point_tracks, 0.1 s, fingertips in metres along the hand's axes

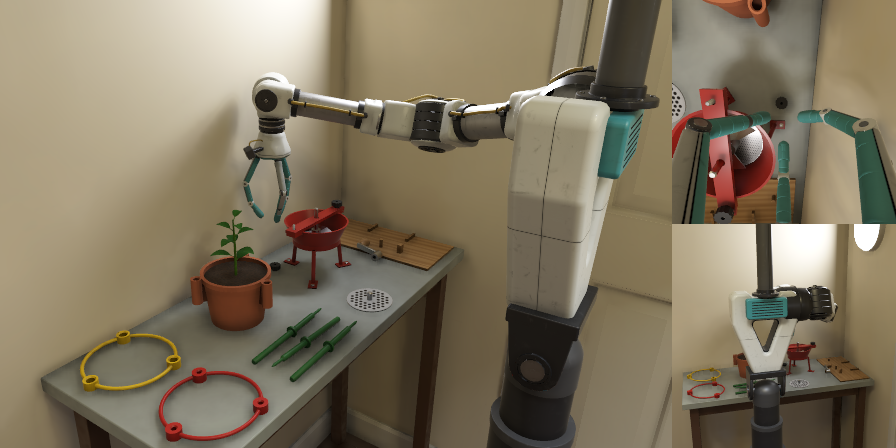R -153 -25 1405, -4 92 39, -47 -36 80, 40, tips 0 -26 200, 23 13 199, -23 13 199. Base. Camera 1488, 2 -92 -38
0: (271.1, 164.8, 1.358)
1: (276.3, 217.1, 1.381)
2: (266.7, 208.5, 1.429)
3 thumb: (0.000, -0.026, 0.200)
4 index: (0.023, 0.013, 0.199)
5 middle: (-0.023, 0.013, 0.199)
base: (0.000, 0.000, 0.000)

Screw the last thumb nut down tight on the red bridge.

0: (271.5, 195.0, 1.388)
1: (277.3, 245.8, 1.410)
2: (267.3, 236.7, 1.458)
4 index: (0.023, 0.014, 0.199)
5 middle: (-0.023, 0.014, 0.199)
